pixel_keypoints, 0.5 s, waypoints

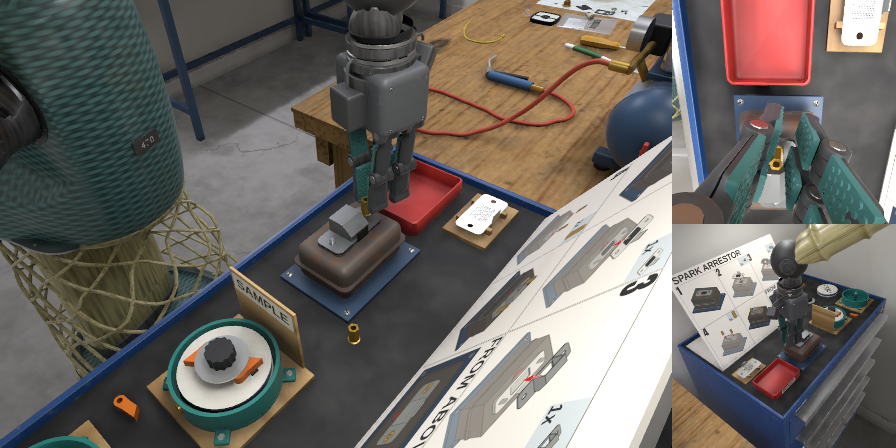R 50 -43 559, 6 74 67, 54 54 -65, 14. Camera 438, -5 -74 -67

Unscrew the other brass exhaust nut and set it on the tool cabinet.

R548297487546438481550456494
